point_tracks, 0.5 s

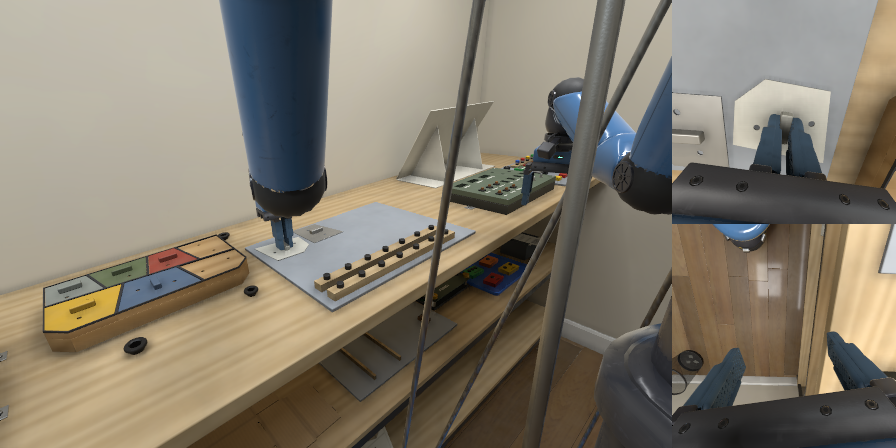R 488 -49 769, 6 92 38, -78 -19 60, 94. L -124 44 814, 6 93 37, -84 25 -49, 12. Base. Camera 364, -6 -92 -38
0: (560.4, 148.0, 0.724)
1: (580.9, 205.4, 0.735)
2: (522.5, 197.7, 0.803)
10: (276.7, 193.6, 0.769)
11: (276.9, 243.4, 0.806)
12: (289.2, 239.7, 0.821)
base: (0.000, 0.000, 0.000)

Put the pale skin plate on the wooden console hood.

0: (560.3, 148.0, 0.724)
1: (580.9, 205.3, 0.735)
2: (522.5, 197.7, 0.803)
10: (268.6, 175.7, 0.742)
11: (271.6, 227.4, 0.783)
12: (279.6, 225.1, 0.792)
